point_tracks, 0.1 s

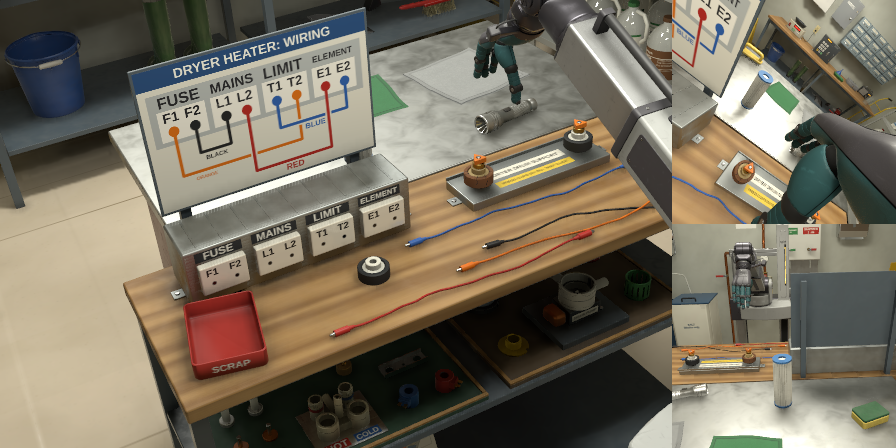R 284 -246 1598, 9 82 57, -42 -49 77, 93, tips 15 -10 122, 21 103 119, 4 105 123, -13 105 119, -28 101 98. Base. Camera 1000, -9 -82 -57
0: (496.7, 18.6, 1.530)
1: (514.4, 95.2, 1.555)
2: (478.9, 71.4, 1.641)
3: (0.015, -0.010, 0.122)
4: (0.021, 0.103, 0.119)
5: (0.004, 0.105, 0.123)
6: (-0.013, 0.105, 0.119)
7: (-0.028, 0.101, 0.098)
base: (0.000, 0.000, 0.000)

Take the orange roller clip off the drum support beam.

0: (496.8, 18.6, 1.530)
1: (514.4, 95.2, 1.555)
2: (478.9, 71.4, 1.642)
base: (-0.003, 0.014, 0.008)
